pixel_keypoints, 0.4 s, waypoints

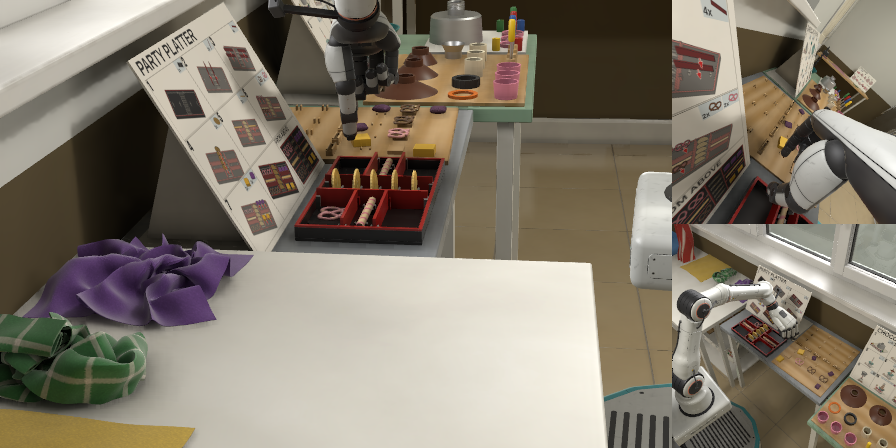R 24 -165 1725, 5 93 37, 6 -37 93, 32, tips 21 29 177, 22 103 178, 9 62 106, -14 57 94, -30 55 85. Base. Camera 1266, -4 -93 -35

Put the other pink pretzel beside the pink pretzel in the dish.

R554220564557333562554320563t500500500i500499500m499500500r500500500l500500500 B500500500
